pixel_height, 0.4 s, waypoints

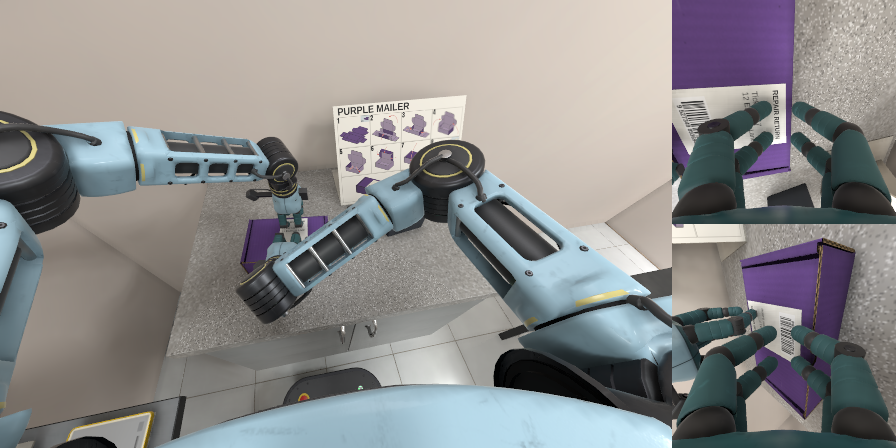R -108 472 286, -3 68 74, 4 74 -68, 13, tips 19 -14 131, 19 15 131, -19 15 131, -19 -15 131. L -117 481 398, -1 98 19, -6 -19 98, 19, tips 19 15 131, 19 -20 132, -19 -20 132, -19 15 131. Base. Camera 570, 0 79 61, 100 0 0

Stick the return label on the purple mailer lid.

R291249097500499500501t500500500i500500500m500499499r500501500 L293216086502500500498t500500500i500503500m500502500r500499500 B500500500
